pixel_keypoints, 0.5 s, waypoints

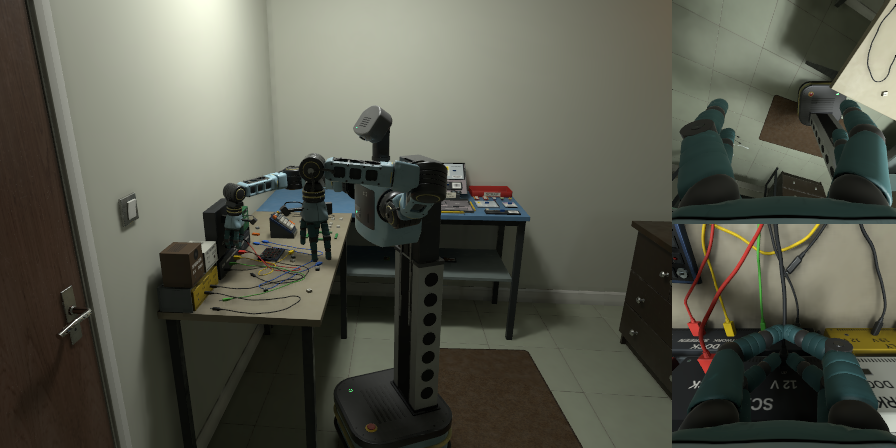R -407 86 1907, -7 94 32, -11 32 -94, 0, tips 19 -5 128, 19 5 128, -19 10 130, -19 -10 130. L -57 64 1296, 1 95 31, -30 -29 91, 112, tips 19 66 131, 19 -66 131, -19 -66 131, -19 66 131. Base. Camera 1600, -1 -95 -31

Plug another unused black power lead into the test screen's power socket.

R395488501395529501393532501t500526482i500463467m500458463r500543464 L477470500472522500485546500 B500500500
